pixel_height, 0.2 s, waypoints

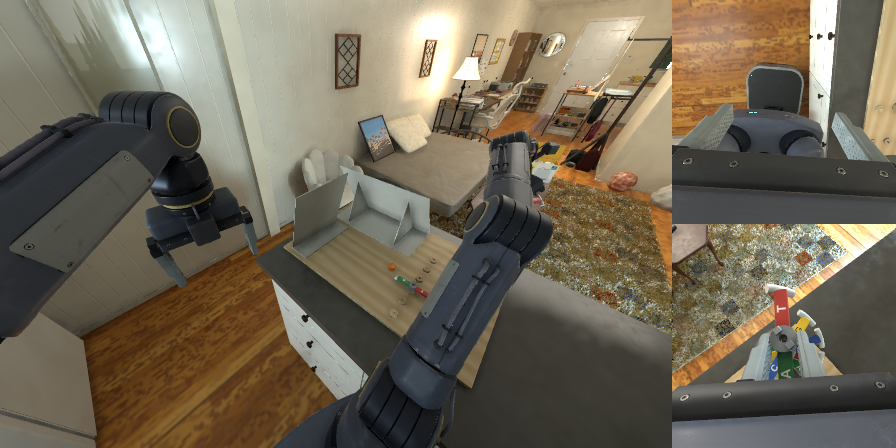R 564 367 574, 63 77 14, 21 0 -98, 27. L -203 293 265, 0 100 0, 80 0 60, 110. Base. Camera 700, 0 62 78, 100 0 0

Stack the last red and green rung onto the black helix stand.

R520202324500501500473 L219260407500500500500 B500500500
